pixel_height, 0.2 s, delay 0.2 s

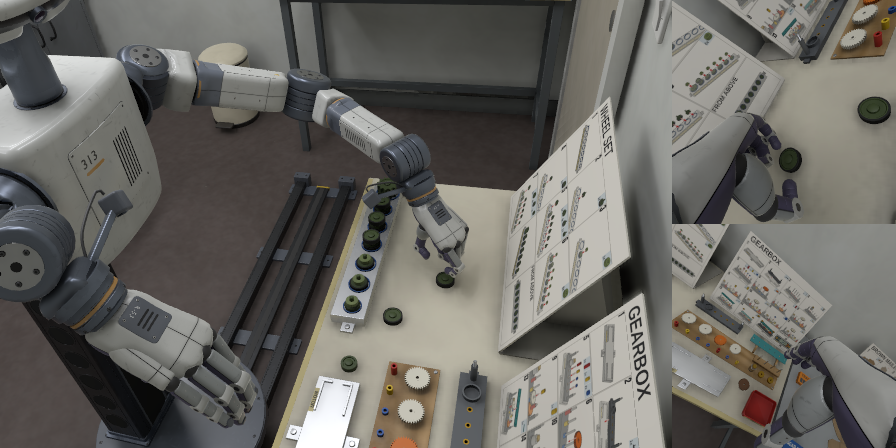R -200 537 358, 0 100 0, 96 0 -26, 96, tips 15 -12 123, 21 106 124, 4 106 125, -13 107 122, -28 104 102. L 118 840 792, -1 100 0, -63 -1 77, 26, tips 17 -18 107, 16 -75 108, 6 -44 74, -10 -40 66, -21 -39 60. Base. Camera 872, -6 67 74, 100 9 0

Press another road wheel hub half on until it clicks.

R195382336500500500500 L446271027500500499501t500501501m500500500r500500500l500500500 B500500500
